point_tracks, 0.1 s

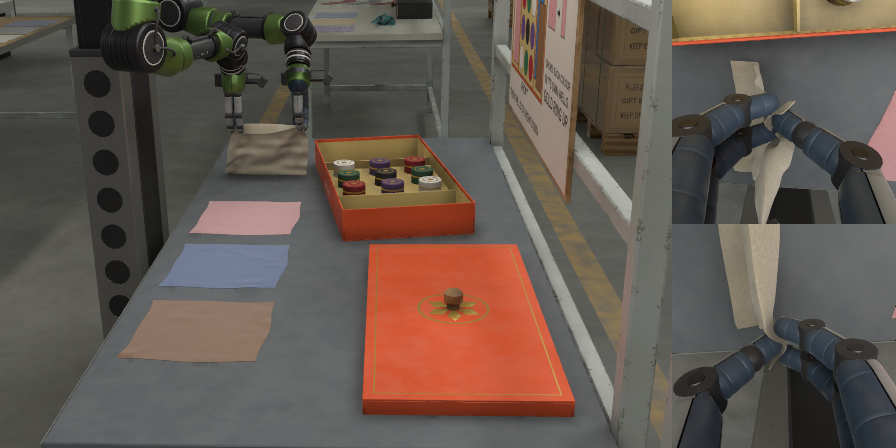R -248 -242 2261, 2 94 34, -3 34 -94, 0, tips 0 -9 145, 12 2 147, -12 2 146. L -89 -244 2255, 2 94 33, -3 33 -94, 0, tips 0 0 143, 12 -12 145, -12 -11 145. Base. Camera 1480, -2 -94 -34
0: (232.7, 77.6, 2.220)
1: (235.9, 124.6, 2.270)
2: (234.9, 126.6, 2.251)
3: (0.000, -0.009, 0.145)
4: (0.012, 0.002, 0.147)
5: (-0.012, 0.002, 0.146)
10: (297.3, 76.2, 2.215)
11: (298.7, 125.4, 2.245)
12: (299.3, 123.5, 2.264)
13: (0.000, 0.000, 0.143)
14: (0.012, -0.012, 0.145)
15: (-0.012, -0.011, 0.145)
base: (0.000, 0.000, 0.000)

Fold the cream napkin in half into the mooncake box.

0: (235.4, 63.3, 2.218)
1: (238.5, 110.8, 2.268)
2: (237.5, 112.6, 2.249)
3: (0.000, 0.017, 0.130)
4: (0.012, -0.019, 0.135)
5: (-0.012, -0.017, 0.136)
10: (299.9, 62.1, 2.212)
11: (301.2, 111.5, 2.243)
12: (301.7, 109.7, 2.262)
13: (0.000, -0.019, 0.130)
14: (0.012, 0.004, 0.138)
15: (-0.012, 0.004, 0.138)
